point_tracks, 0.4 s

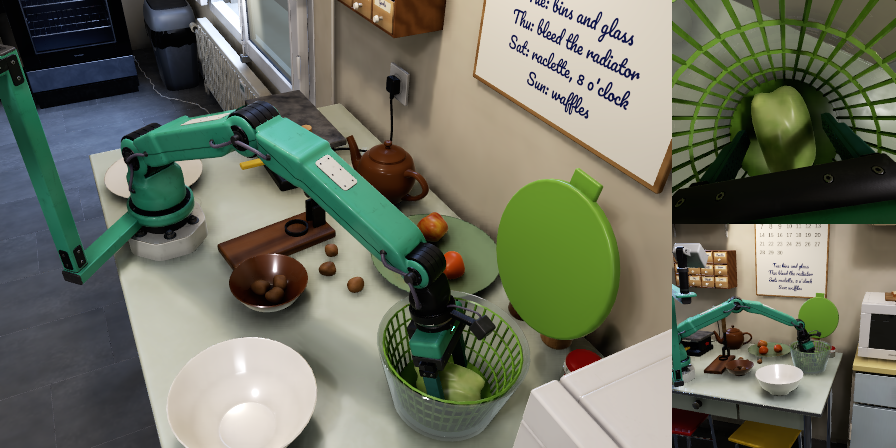R 182 251 949, 26 87 42, -47 49 -73, 92. Camera 821, 0 -79 -61
0: (434.6, 319.8, 0.899)
1: (459.9, 357.0, 0.990)
2: (436.8, 404.9, 0.908)

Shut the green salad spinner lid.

0: (434.8, 313.3, 0.891)
1: (460.3, 351.4, 0.982)
2: (437.1, 399.2, 0.900)
